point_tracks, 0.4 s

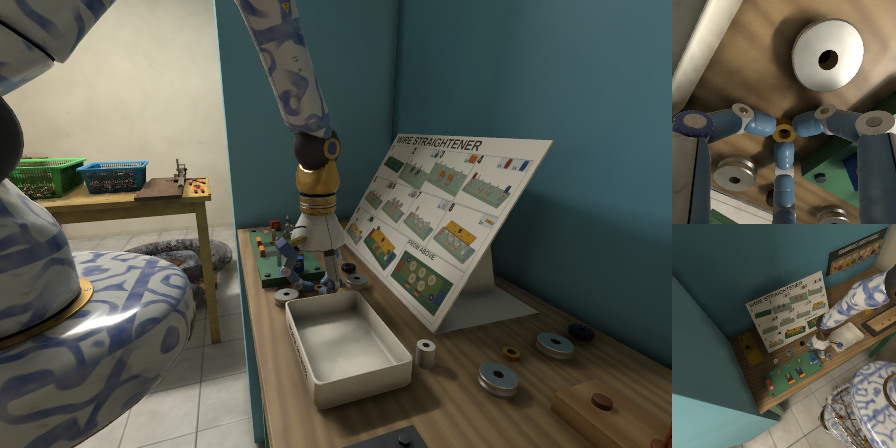R -29 121 570, 0 95 30, -49 -26 83, 17, tips 0 -16 132, 14 9 132, -14 8 132. Base. Camera 280, 1 -96 -29
0: (317.5, 226.8, 0.534)
1: (323.4, 295.4, 0.554)
2: (314.2, 286.4, 0.585)
3: (0.000, -0.016, 0.132)
4: (0.014, 0.009, 0.132)
5: (-0.014, 0.008, 0.132)
base: (0.000, 0.000, 0.000)

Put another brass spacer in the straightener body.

0: (317.4, 228.4, 0.534)
1: (321.1, 294.8, 0.561)
2: (316.0, 289.8, 0.579)
3: (0.000, -0.015, 0.131)
4: (0.010, 0.006, 0.130)
5: (-0.010, 0.006, 0.130)
